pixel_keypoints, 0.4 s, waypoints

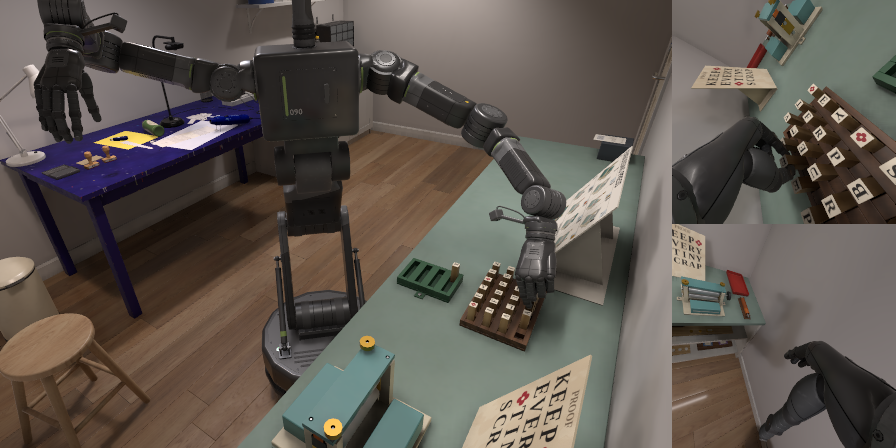R -491 -194 816, 4 85 52, 13 51 -85, 96, tips 15 -12 123, 21 106 124, 4 106 125, -13 107 122, -28 104 102. L 442 172 945, 24 90 37, 57 -44 69, 3, tips 15 -34 124, 16 -59 126, 6 -44 69, -10 -40 61, -21 -39 55. Base. Camera 722, -3 -85 -52

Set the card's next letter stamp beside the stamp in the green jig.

R228255500261339500239366500 L681503489686573482683578489t501488496i502512496m500500496r500499497l500499497 B500500499
